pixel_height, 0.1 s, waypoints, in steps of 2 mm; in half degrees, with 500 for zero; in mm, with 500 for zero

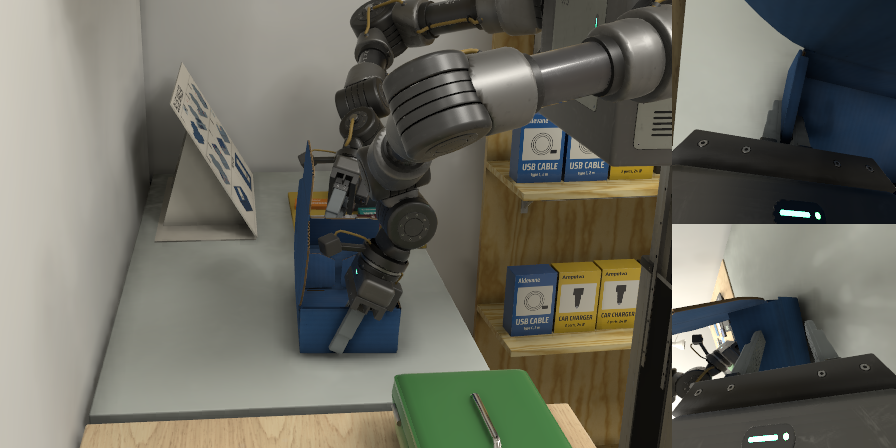R -9 547 1504, -31 64 -70, -5 73 68, 57. L 10 615 1237, -44 90 -3, -7 0 100, 9. Camera 1515, 0 33 94, 100 -1 0

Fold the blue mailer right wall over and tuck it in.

R327245480500501501497 L337341449500500503491
